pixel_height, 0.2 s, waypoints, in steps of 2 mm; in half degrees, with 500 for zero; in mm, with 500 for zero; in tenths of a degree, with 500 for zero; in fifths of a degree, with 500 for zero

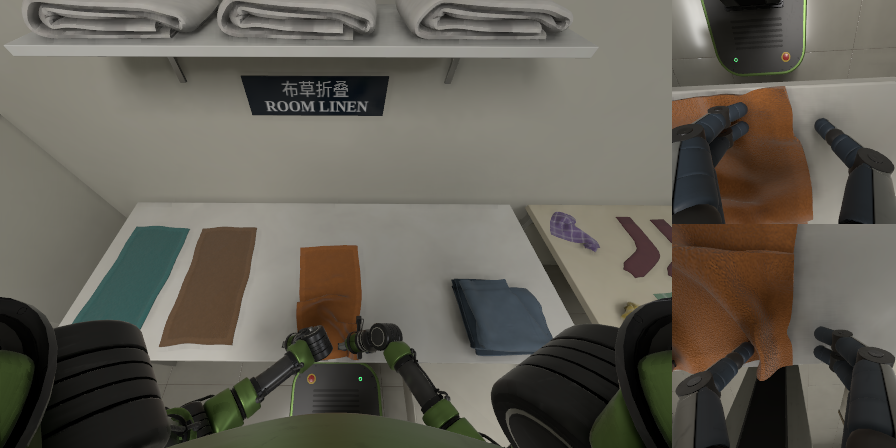R 74 977 126, 0 100 0, 100 0 2, 66, tips 0 -42 146, 12 41 147, -12 41 147. L -123 984 122, 1 100 0, -99 1 15, 73, tips 0 43 145, 12 -47 146, -12 -47 146. Base. Head 0 55. Camera 1802, 0 82 57, 100 0 0

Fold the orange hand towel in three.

R356347413500500500509t500496500i500504500m500504500 L301349409500500501507t500503500i500496500m500496500 B500500500 E499500
